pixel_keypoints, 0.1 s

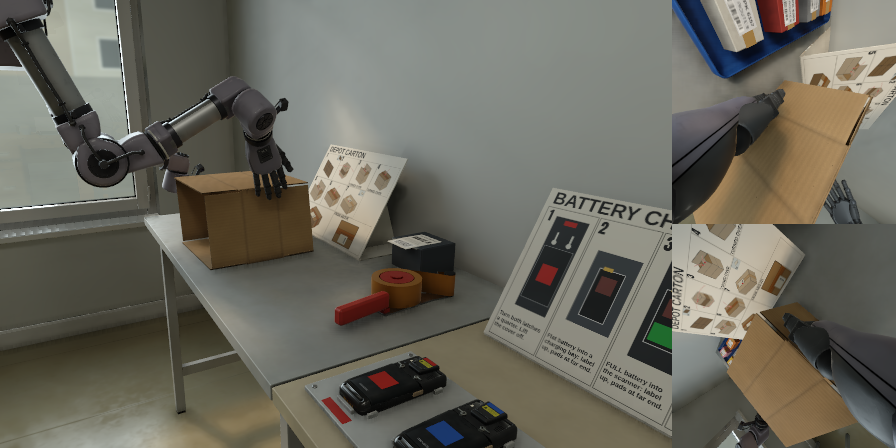R -191 -173 1231, -38 -9 92, 41 87 26, 28, tips 55 104 74, 30 140 101, 5 153 102, -20 145 98, -44 122 85. L -348 -90 1492, 63 -10 -77, -54 -77 -34, 29, tips 55 -104 74, 30 -143 97, 5 -153 102, -20 -144 97, -44 -123 85. Base. Camera 434, 1 -96 -26

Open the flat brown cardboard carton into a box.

R440406480421393479433419484t501500500i500502497m500500500r500499500l500499501 L371458496382446495391460495i500501500m500501500r500500500 B500500500
